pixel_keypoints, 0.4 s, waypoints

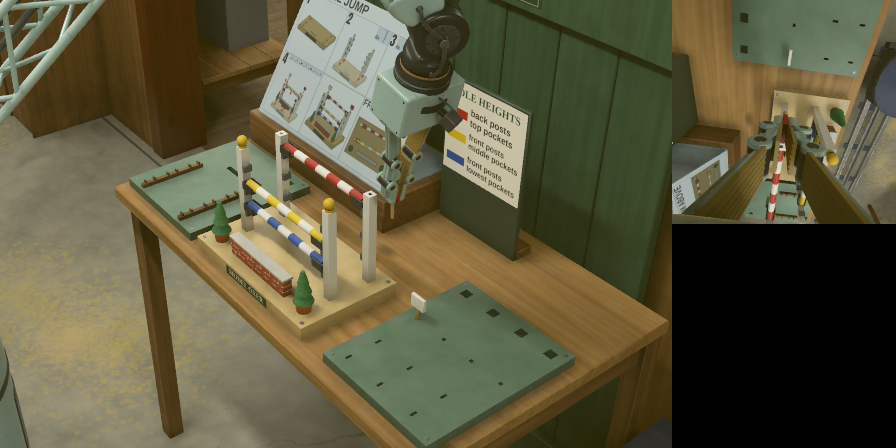R 99 -62 1680, -14 69 71, -80 34 -49, 5. Camera 1938, -1 -83 -56

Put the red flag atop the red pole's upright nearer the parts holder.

R551311505542389505533394506
